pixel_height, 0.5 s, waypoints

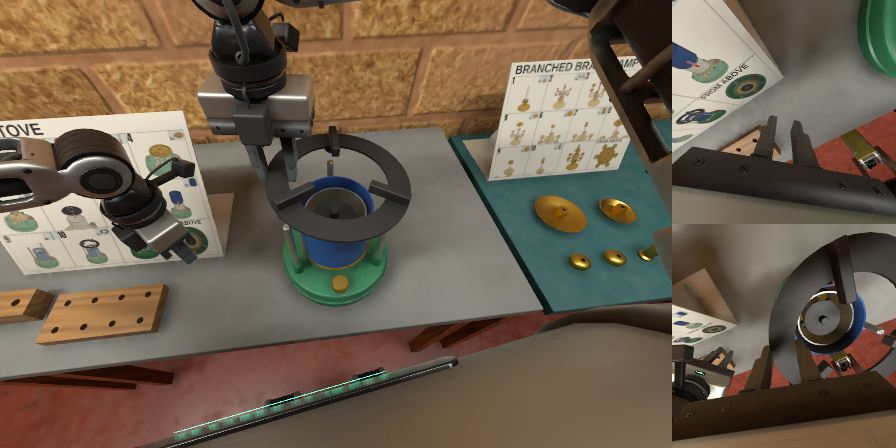R -82 254 266, 0 100 0, 100 0 -5, 30. L -274 409 221, -1 100 0, 77 1 -64, 21. Base. Head -14 55. Camera 521, 0 82 57, 100 0 0

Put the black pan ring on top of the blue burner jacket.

R274171265500500499492 L184251111 B500500500
